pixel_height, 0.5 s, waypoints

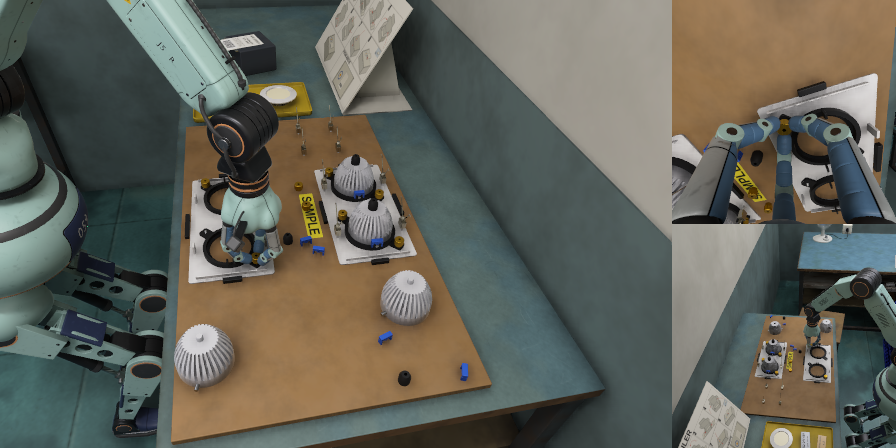R -112 597 550, -1 100 0, -80 -1 60, 13, tips 0 -14 146, 13 8 146, -13 8 147. Base. Camera 637, 3 69 73, 100 -4 0

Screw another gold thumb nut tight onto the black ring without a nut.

R255254038500570500487t500506497i494496497m506495497 B500500500
